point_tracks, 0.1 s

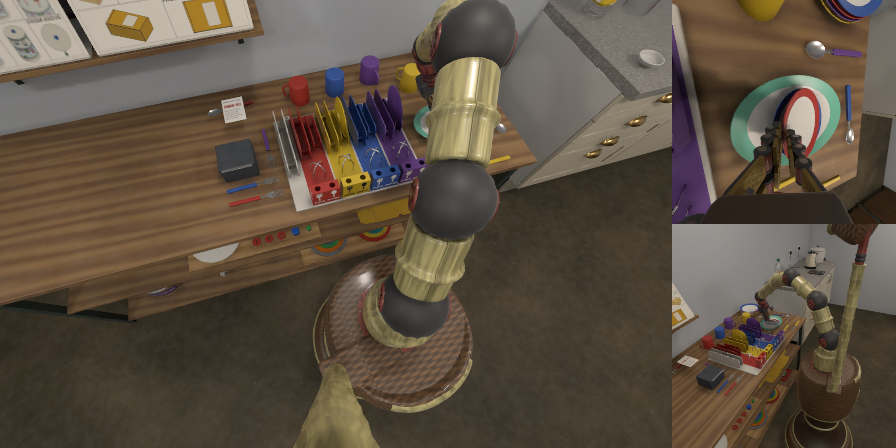R 363 -409 995, 41 25 88, 87 -40 -29, 6. Base. Camera 837, 0 -40 -92
0: (432.9, 86.0, 0.890)
1: (432.5, 110.8, 0.999)
2: (439.7, 107.0, 0.991)
base: (0.000, 0.000, 0.000)

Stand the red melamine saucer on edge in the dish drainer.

0: (443.7, 72.0, 0.850)
1: (442.4, 99.2, 0.958)
2: (448.2, 96.2, 0.953)
